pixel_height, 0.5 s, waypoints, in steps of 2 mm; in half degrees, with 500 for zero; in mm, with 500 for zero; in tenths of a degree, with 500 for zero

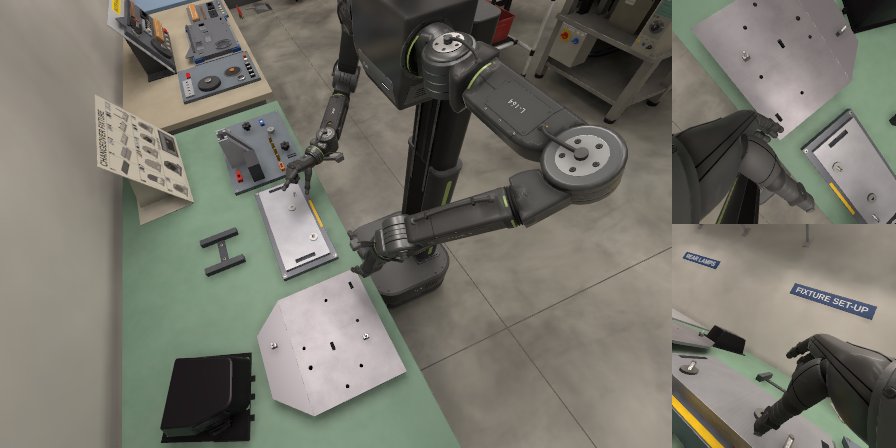R -203 727 644, -33 65 -68, -55 -72 -42, 60, tips 12 -10 103, 13 89 104, 6 37 62, -8 34 55, -18 33 50. L -30 680 385, -53 48 69, -4 -83 55, 81, tips 13 11 103, 17 -89 104, 3 -90 105, -11 -90 102, -24 -88 86. Base. Camera 1701, -9 82 57, 99 11 0

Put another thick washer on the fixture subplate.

R291193483542495483467t500522489i501475487m500500500r500500500l500500500 L352251511t500500500i500500500m500501500r500501500 B500500500
